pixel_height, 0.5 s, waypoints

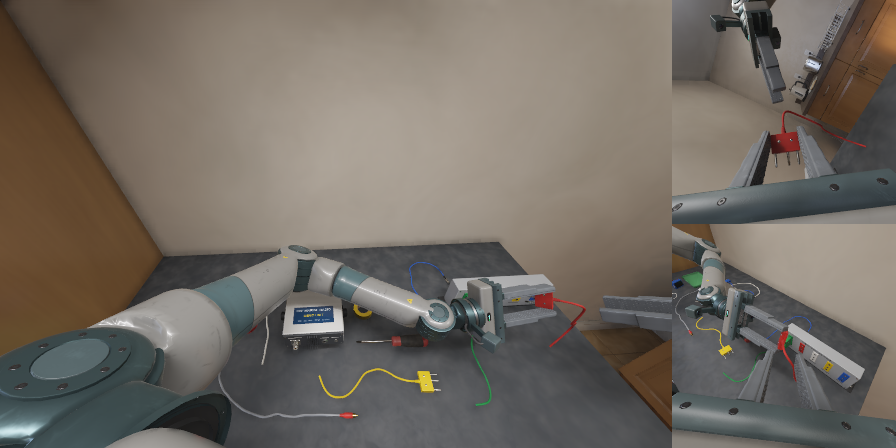R 531 408 259, -53 64 56, 77 7 64, 36. L 464 453 308, 99 -7 14, 13 84 -52, 44. Base. Head 29 38. Camera 694, 0 61 79, 100 0 0

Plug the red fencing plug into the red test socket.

R625313292490511502500 L572310247513510494490 B500500500
